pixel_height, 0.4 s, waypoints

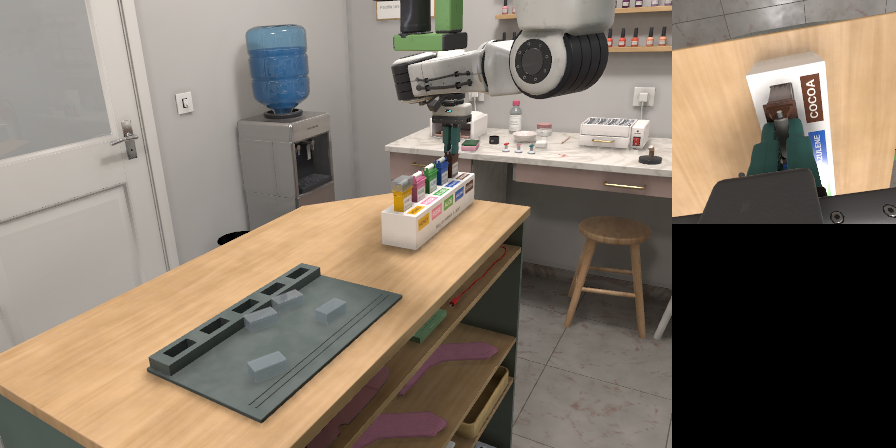R 296 367 1530, 0 100 0, 84 0 -54, 10. Base. Camera 531, -2 35 94, 100 6 0

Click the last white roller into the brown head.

R450147167500500500490 B500500500
